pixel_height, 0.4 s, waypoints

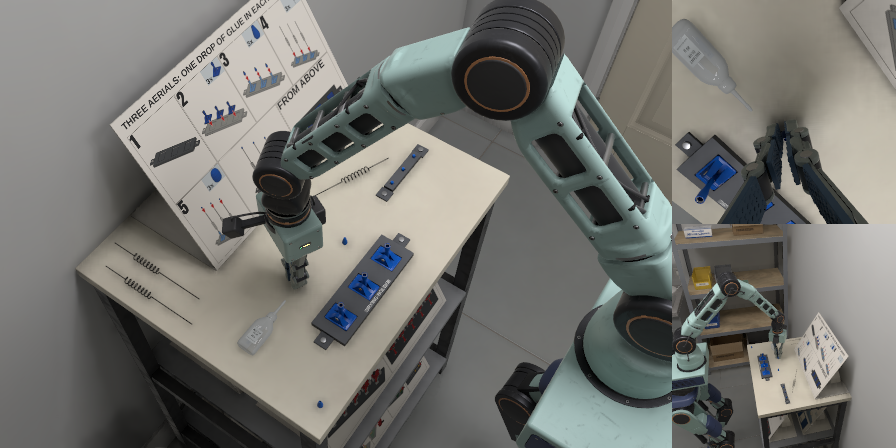R -67 1057 604, 1 100 0, -48 1 88, 6. Base. Camera 1084, 0 83 55, 100 0 0

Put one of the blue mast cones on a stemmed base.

R311276068500512500494 B500500500
